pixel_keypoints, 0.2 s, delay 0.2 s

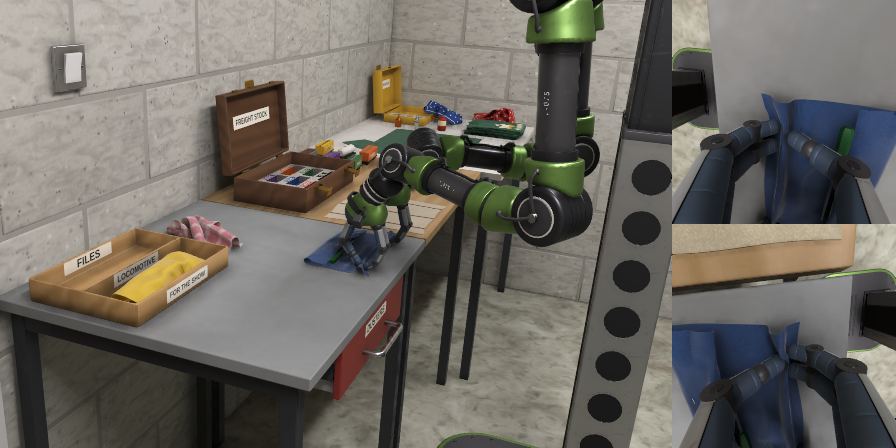R 121 35 1653, -4 94 33, 92 16 -34, 1, tips 0 -8 141, 12 11 143, -12 10 143. L 58 80 1510, -4 94 33, -93 -16 33, 8, tips 0 13 143, 12 -12 144, -12 -12 144. Base. Camera 1381, 5 -94 -33

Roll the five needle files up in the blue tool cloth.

R554447500548520499553521501t500500502i500499501m500499501 L529476500516552502537558498t500511504i500490504m500492503 B500500500
